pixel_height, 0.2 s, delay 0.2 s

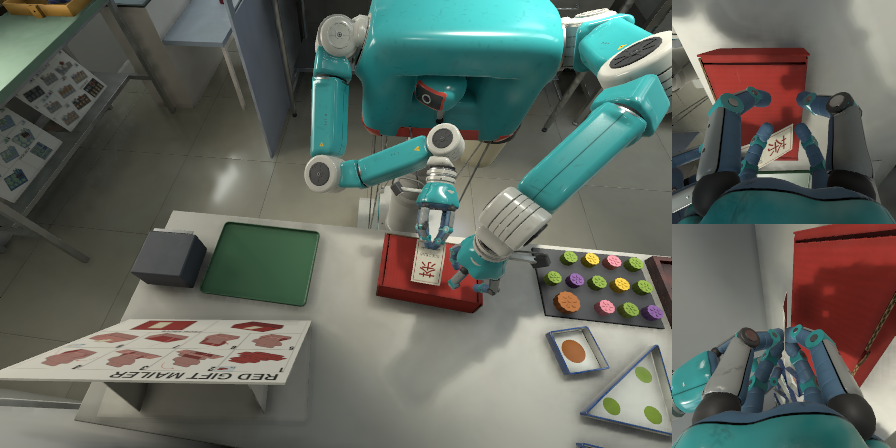R 177 602 318, -17 50 -85, 76 61 20, 1, tips 0 -7 122, 7 0 123, 0 7 123, -7 0 122. L 238 606 247, 0 100 1, 54 0 -84, 39, tips 0 26 123, 27 0 123, 0 -26 124, -27 0 123. Base. Camera 732, -3 85 52, 100 4 0

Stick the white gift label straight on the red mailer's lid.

R428244117500500500499t500505497i492498496m499493496r509498494 L459274124500500500501i500500500m500500500r500500500
